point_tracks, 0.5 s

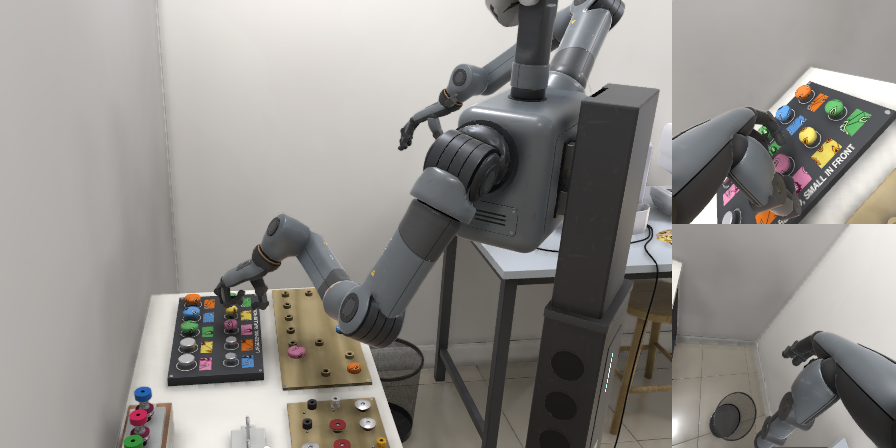R 233 -202 1875, -2 93 37, -84 -22 50, 96, tips 17 -13 122, 29 106 123, 6 107 125, -18 107 121. L -209 189 1554, -2 93 38, 100 5 -7, 26, tips 16 -17 107, 27 -75 109, 6 -44 72, -13 -41 64. Base. Camera 818, 2 -93 -37
0: (424.9, 103.1, 1.830)
1: (441.8, 151.1, 1.846)
2: (402.7, 144.0, 1.904)
3: (0.017, -0.013, 0.122)
4: (0.029, 0.106, 0.123)
5: (0.006, 0.107, 0.125)
6: (-0.018, 0.107, 0.121)
10: (238.9, 259.0, 1.509)
11: (251.0, 308.6, 1.552)
12: (230.5, 307.4, 1.555)
13: (0.016, -0.017, 0.107)
14: (0.027, -0.075, 0.109)
15: (0.006, -0.044, 0.072)
16: (-0.013, -0.041, 0.064)
base: (0.000, 0.000, 0.000)

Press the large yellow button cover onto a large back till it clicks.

0: (424.9, 103.3, 1.831)
1: (441.8, 151.3, 1.847)
2: (402.7, 144.2, 1.905)
10: (283.3, 243.4, 1.582)
11: (293.7, 291.4, 1.624)
12: (273.9, 290.0, 1.629)
13: (0.017, -0.017, 0.107)
15: (0.006, -0.044, 0.075)
16: (-0.013, -0.040, 0.067)
